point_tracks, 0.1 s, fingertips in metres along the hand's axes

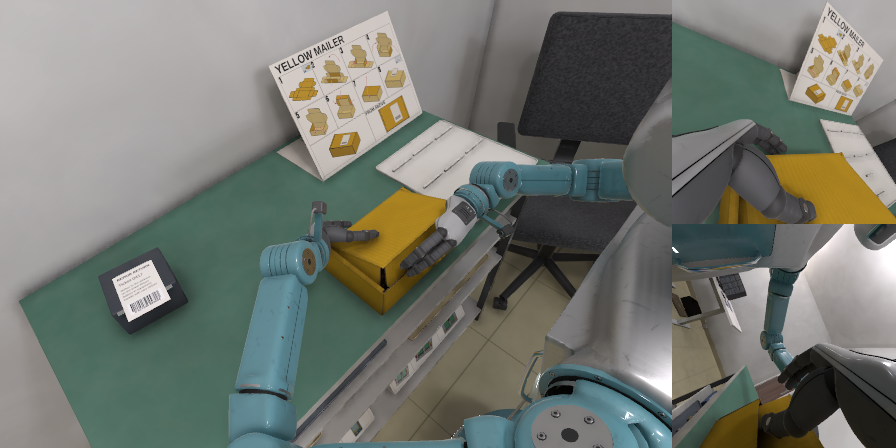R 136 70 689, -67 67 31, -33 10 -94, 47, tips 15 15 125, 21 76 125, 4 77 125. L 43 14 783, 86 -8 51, 51 15 -84, 76, tips 18 -1 124, 21 -92 125, 4 -92 125. Base. Camera 1471, -6 -68 -73
0: (466.9, 216.6, 0.652)
1: (416.1, 259.9, 0.721)
2: (410.3, 267.3, 0.658)
3 thumb: (0.015, 0.015, 0.125)
4 index: (0.021, 0.076, 0.125)
5 middle: (0.004, 0.077, 0.125)
10: (302.2, 236.4, 0.722)
11: (371.4, 234.6, 0.742)
12: (343.9, 226.3, 0.823)
13 thumb: (0.018, -0.001, 0.124)
14 index: (0.021, -0.092, 0.125)
15 middle: (0.004, -0.092, 0.125)
base: (0.000, 0.000, 0.000)

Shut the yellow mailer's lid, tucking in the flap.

0: (474.1, 214.1, 0.641)
1: (421.7, 257.9, 0.711)
2: (416.1, 265.5, 0.646)
3 thumb: (0.011, 0.013, 0.125)
4 index: (0.021, 0.077, 0.125)
10: (302.8, 236.8, 0.723)
11: (371.8, 235.2, 0.743)
12: (344.5, 227.0, 0.824)
13 thumb: (0.012, -0.001, 0.124)
15 middle: (0.004, -0.091, 0.125)
